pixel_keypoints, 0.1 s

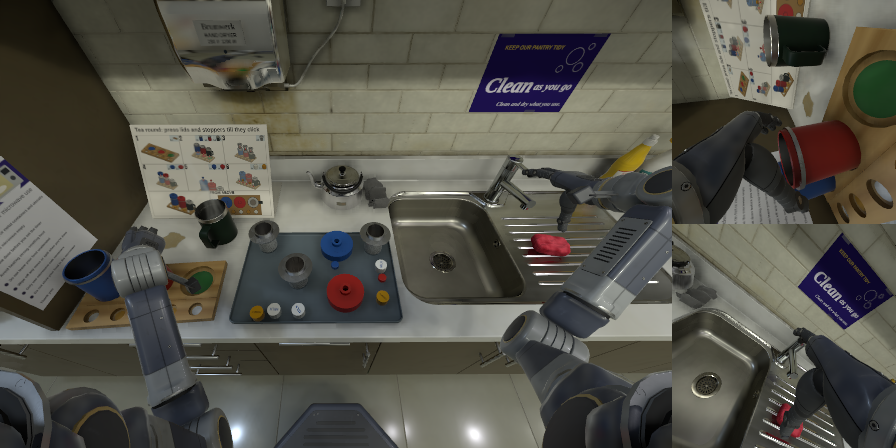R 484 -41 604, 0 49 87, -1 -87 49, 96, tips -12 -11 117, 26 138 102, 4 140 113, -16 134 108, -36 121 88. L -484 91 619, -77 41 49, 0 76 -65, 96, tips 15 18 120, 21 -112 121, 4 -113 122, -13 -113 118, -28 -110 98. Base. Head 0 49. Camera 651, 0 -66 -75

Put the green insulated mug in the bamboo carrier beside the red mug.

R743423500i500501499m499500500r500499500l500500500 L318510459283570468312510473t500500500i500500500m500499500r501499500l500499500 B500500500
